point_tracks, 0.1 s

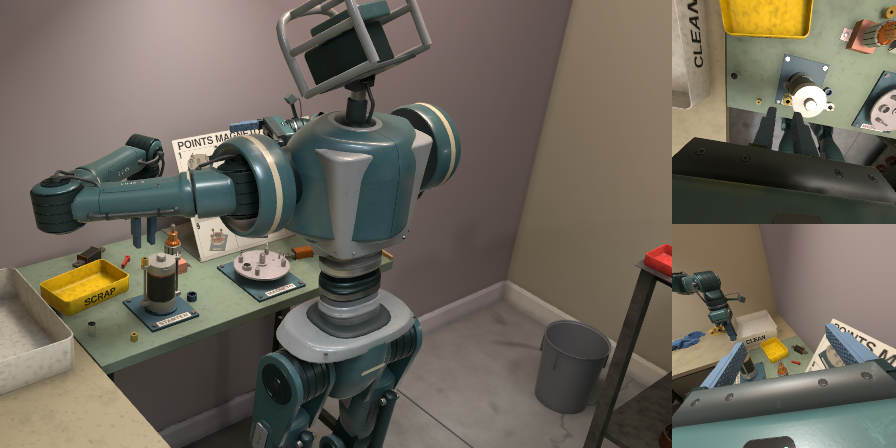R -231 -211 1986, -91 16 -37, -40 -51 76, 110. L -413 35 1741, -11 88 46, 76 -23 61, 22. Base. Camera 1891, 11 -88 -46
0: (286.7, 131.3, 2.030)
1: (249.4, 148.7, 1.936)
2: (232.9, 126.0, 2.035)
10: (142.9, 188.9, 1.685)
11: (151.9, 236.7, 1.754)
12: (134.1, 241.5, 1.728)
base: (0.000, 0.000, 0.000)

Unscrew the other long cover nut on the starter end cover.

10: (143.8, 194.2, 1.699)
11: (152.7, 241.4, 1.768)
12: (135.1, 246.2, 1.742)
